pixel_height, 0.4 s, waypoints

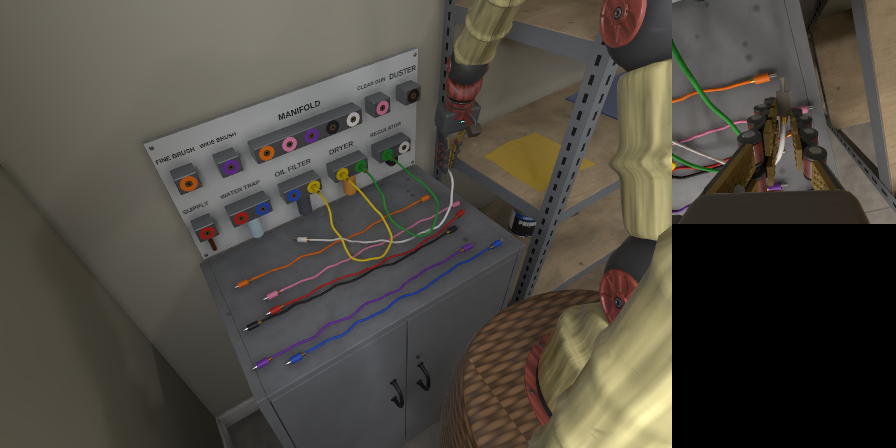R 225 630 872, -5 99 14, 96 1 29, 12. Base. Camera 781, -8 68 73, 99 11 0

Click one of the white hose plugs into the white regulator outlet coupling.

R423154152501476500488 B500500500
